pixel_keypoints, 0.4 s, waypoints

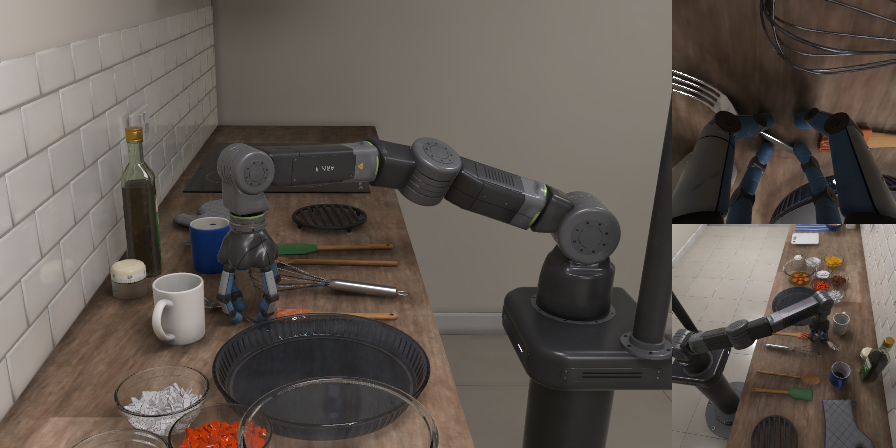R -148 147 1229, -1 94 33, 73 23 -64, 40, tips 0 -28 147, 27 0 147, 0 28 147, -29 0 147. Camera 563, 1 -94 -33

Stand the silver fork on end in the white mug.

R409503495392595490425607500t500498500i503500500m500502500r499500500
